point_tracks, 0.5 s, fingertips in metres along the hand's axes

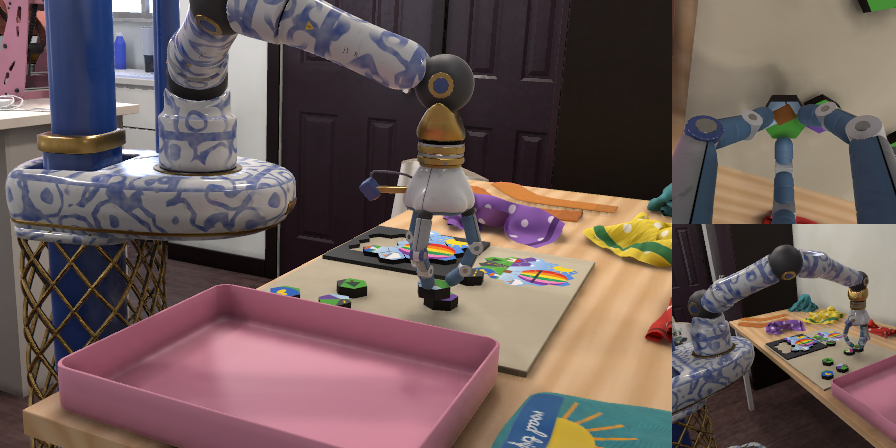R 132 68 1035, -2 97 24, 54 -19 82, 27, tips 0 -19 146, 20 11 146, -19 11 146. Base. Camera 382, 3 -97 -24
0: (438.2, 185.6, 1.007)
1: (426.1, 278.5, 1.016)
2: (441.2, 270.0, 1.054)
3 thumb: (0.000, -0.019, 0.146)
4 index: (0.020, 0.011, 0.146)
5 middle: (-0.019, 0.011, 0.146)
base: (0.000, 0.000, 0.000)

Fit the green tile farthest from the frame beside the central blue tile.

0: (416.8, 169.8, 1.114)
1: (416.2, 253.2, 1.129)
2: (409.1, 247.1, 1.159)
3 thumb: (0.000, -0.002, 0.137)
4 index: (-0.003, -0.002, 0.132)
5 middle: (0.003, -0.002, 0.132)
